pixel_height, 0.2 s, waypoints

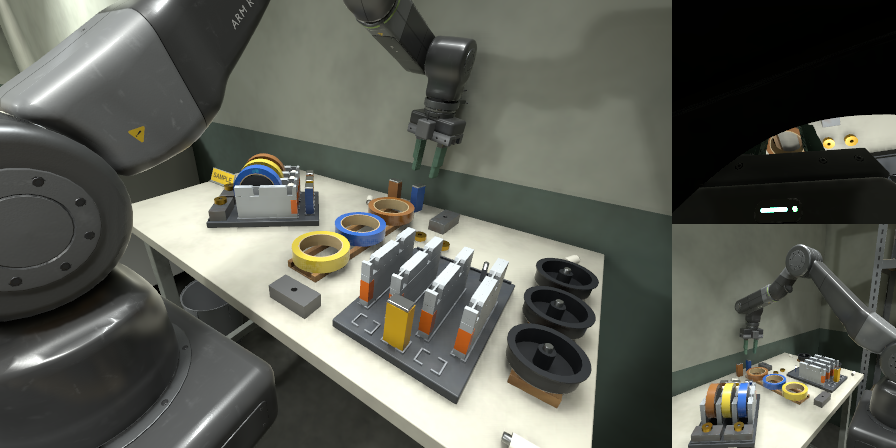R 207 220 697, -7 99 10, 60 12 -79, 40. Base. Camera 331, 0 46 89, 100 -1 0

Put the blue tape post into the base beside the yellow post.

R421181078500499500500 B500500500
